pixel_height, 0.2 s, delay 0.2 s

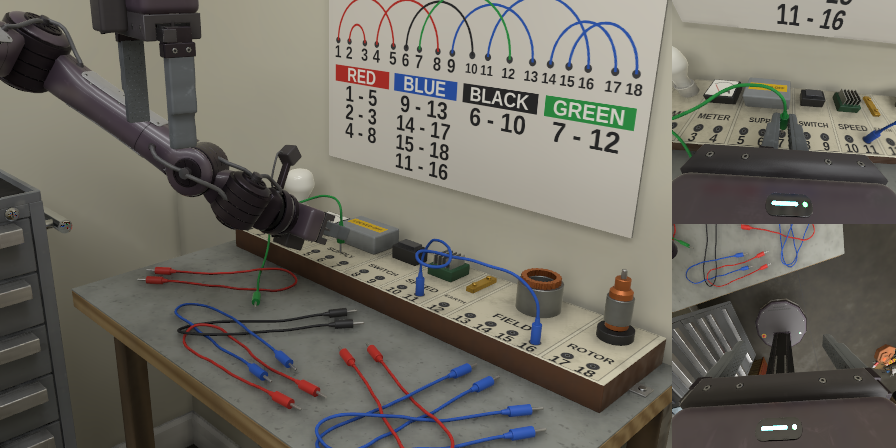R -156 134 634, 0 100 0, 52 0 -85, 110. L 3 412 1102, 65 45 61, 68 0 -73, 11. Base. Camera 512, 0 34 94, 100 0 0

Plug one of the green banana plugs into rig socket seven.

R156119379 L337236088500500500489
